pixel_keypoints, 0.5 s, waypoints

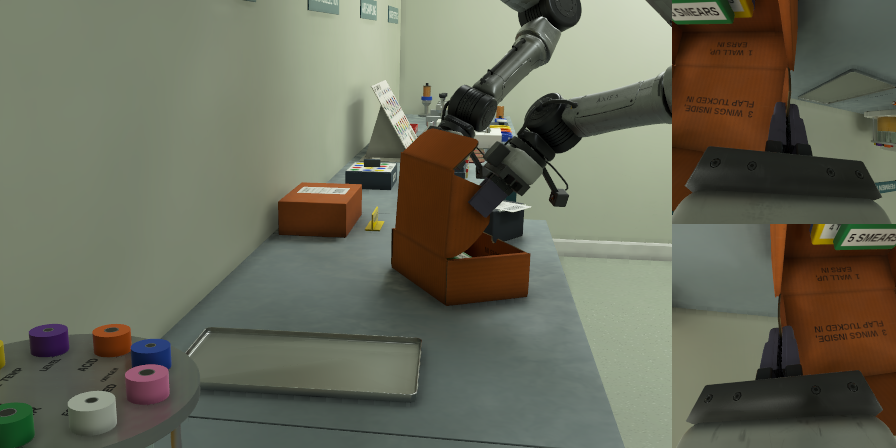R 164 -84 1507, -57 80 -15, 51 21 -83, 2. L 234 -32 1285, -66 74 12, 7 21 -97, 2. Base. Camera 432, 0 -97 -23

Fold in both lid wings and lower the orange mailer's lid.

R641380486593442494596444496 L697402537649477518643474513 B500500500
